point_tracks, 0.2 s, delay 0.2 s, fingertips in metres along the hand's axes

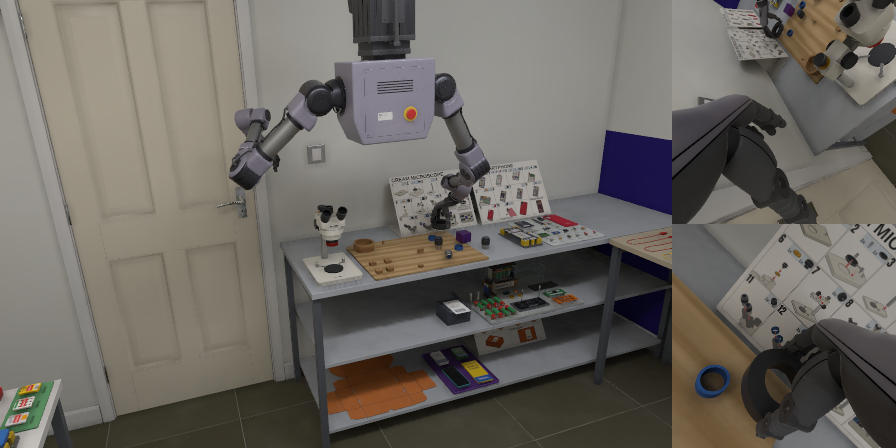R 499 -6 2337, 2 94 34, -52 -28 80, 86, tips 15 0 125, 25 101 126, 5 100 125, -15 96 122, -38 95 107. L -305 -236 2030, -30 79 53, -90 -4 -44, 96, tips 15 12 123, 26 -105 125, 5 -106 125, -16 -107 121, -39 -100 104. Base. Camera 1639, -5 -94 -33
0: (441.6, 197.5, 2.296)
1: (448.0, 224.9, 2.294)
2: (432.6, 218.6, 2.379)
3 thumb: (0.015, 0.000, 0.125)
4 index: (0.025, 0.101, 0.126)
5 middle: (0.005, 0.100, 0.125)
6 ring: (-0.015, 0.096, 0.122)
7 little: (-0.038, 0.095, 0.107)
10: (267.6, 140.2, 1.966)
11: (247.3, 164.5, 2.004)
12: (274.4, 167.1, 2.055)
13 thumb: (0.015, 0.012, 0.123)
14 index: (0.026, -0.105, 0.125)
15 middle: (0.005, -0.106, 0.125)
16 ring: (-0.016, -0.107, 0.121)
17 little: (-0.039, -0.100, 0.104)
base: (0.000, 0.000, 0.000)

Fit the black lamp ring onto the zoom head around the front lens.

0: (421.6, 190.7, 2.276)
1: (424.6, 217.9, 2.293)
2: (409.2, 211.4, 2.349)
3 thumb: (0.016, 0.015, 0.126)
4 index: (0.025, 0.094, 0.128)
5 middle: (0.005, 0.092, 0.125)
6 ring: (-0.016, 0.096, 0.122)
10: (270.0, 141.8, 1.988)
11: (251.9, 168.2, 2.019)
12: (278.2, 168.6, 2.075)
14 index: (0.026, -0.105, 0.124)
17 little: (-0.040, -0.102, 0.103)
